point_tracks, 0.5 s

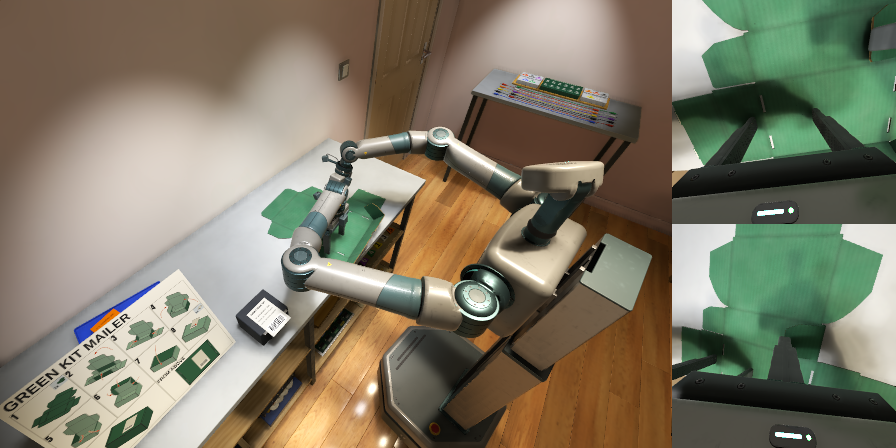R -25 -72 1361, -30 80 52, 42 -38 83, 0. L -6 69 1266, -2 69 73, 50 -62 61, 103. Base. Camera 1845, 4 -68 -73
0: (337.7, 181.8, 1.299)
1: (328.2, 206.9, 1.353)
2: (330.2, 205.4, 1.369)
10: (334.1, 219.3, 1.179)
11: (341.0, 230.4, 1.304)
12: (325.6, 250.6, 1.229)
base: (0.000, 0.000, 0.000)

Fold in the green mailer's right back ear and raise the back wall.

0: (337.8, 181.2, 1.306)
1: (328.9, 206.3, 1.360)
2: (331.0, 204.8, 1.376)
10: (333.6, 222.0, 1.188)
11: (341.1, 233.1, 1.311)
12: (325.3, 253.3, 1.236)
base: (0.000, 0.000, -0.001)
